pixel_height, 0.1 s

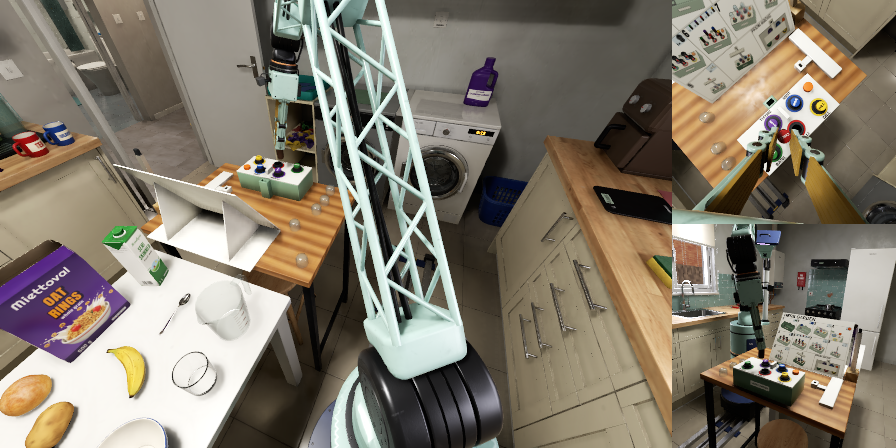R -215 456 936, -19 98 -9, -30 3 95, 24. Base. Camera 659, 0 69 73, 100 0 0

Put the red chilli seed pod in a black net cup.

R275142184503497502496 B500500500
